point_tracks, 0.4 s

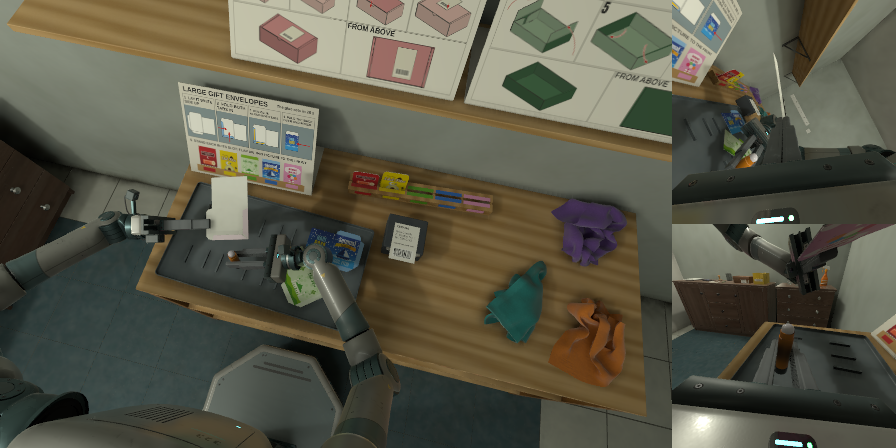R -299 103 1079, -97 5 25, 8 -88 46, 22. L -336 0 965, 100 -3 -9, -10 -3 -99, 0. Base. Camera 1131, 1 -36 -93
0: (269.9, 257.5, 1.049)
1: (230.2, 265.2, 1.069)
2: (233.2, 251.8, 1.089)
10: (161.5, 224.5, 0.977)
11: (203.8, 222.9, 0.955)
12: (207.2, 223.1, 0.975)
base: (0.000, 0.000, 0.000)

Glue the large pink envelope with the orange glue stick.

0: (294.0, 252.9, 0.990)
1: (250.1, 257.4, 1.001)
2: (252.7, 254.2, 1.020)
10: (161.7, 224.5, 0.976)
11: (204.0, 222.9, 0.955)
12: (207.4, 223.1, 0.975)
